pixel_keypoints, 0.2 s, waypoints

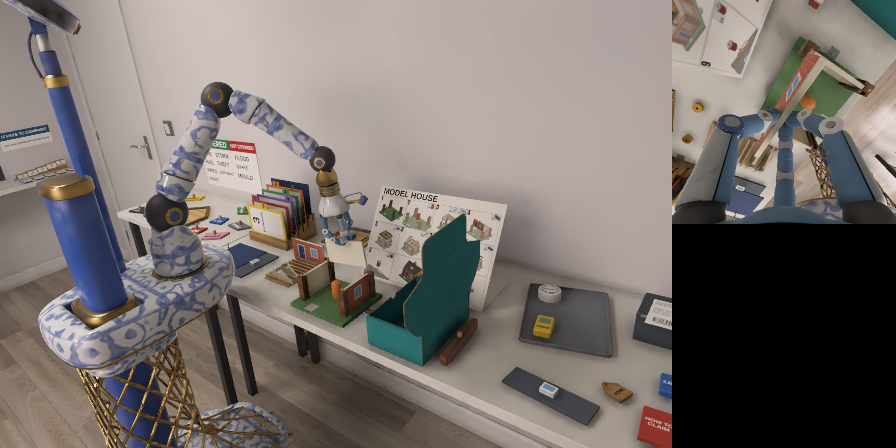R 18 49 1381, 22 91 35, -65 40 -65, 4, tips 0 -13 146, 7 6 144, -5 6 144. Base. Camera 1548, -10 -92 -38

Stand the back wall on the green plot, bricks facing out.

R496468501507523500503526504t500512494i489492493m511491493 B500500500
